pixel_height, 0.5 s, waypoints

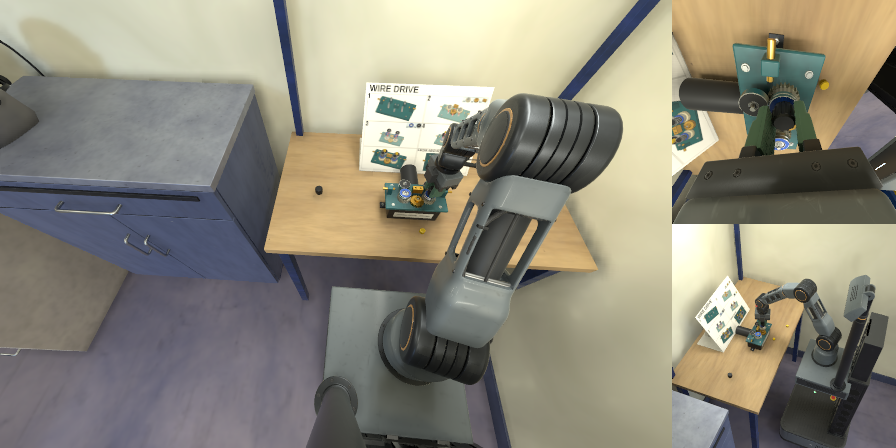R 304 586 468, 0 100 0, 23 0 -97, 26. Base. Head 5 60. Camera 716, 0 86 51, 100 0 0

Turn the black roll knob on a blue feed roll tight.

R433188130501626500495 B500500500
